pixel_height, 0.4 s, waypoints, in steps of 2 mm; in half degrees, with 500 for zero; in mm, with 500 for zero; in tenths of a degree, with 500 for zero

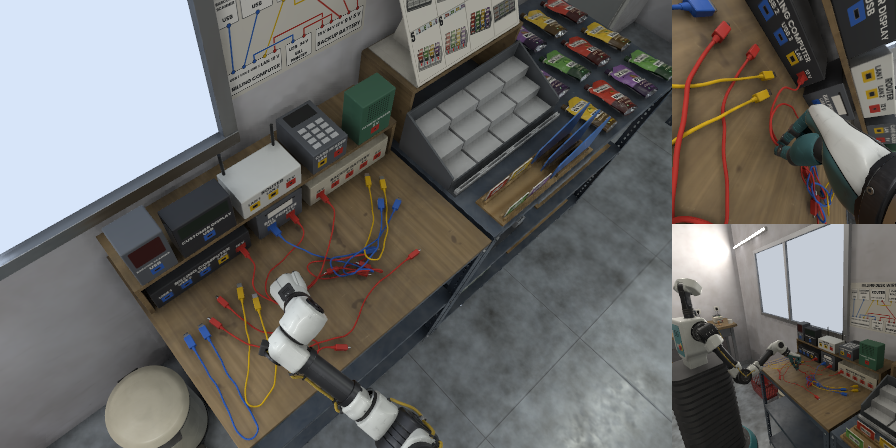R -48 1112 440, 26 94 23, -65 0 76, 0, tips 16 41 125, 17 51 126, 7 45 63, -10 42 56, -22 42 51. Base. Camera 1967, 4 86 51, 100 -5 0

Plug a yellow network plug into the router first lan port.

R284307429500500500500t501520493i504482492m500500500r500500500l501499500
